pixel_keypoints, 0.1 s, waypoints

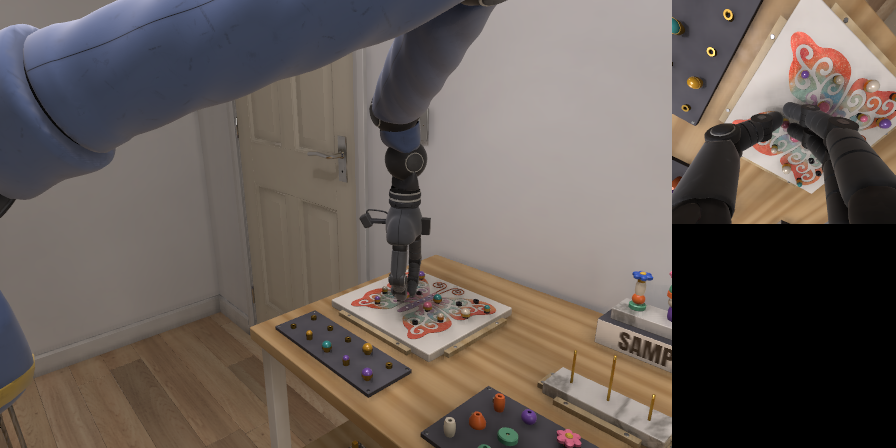R 133 131 980, 2 95 32, 32 -31 90, 2, tips 0 -13 176, 15 8 177, -15 15 178. Camera 512, -4 -95 -32

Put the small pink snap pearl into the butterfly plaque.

R598507514596592517597587512t500502499i500501500m500498499
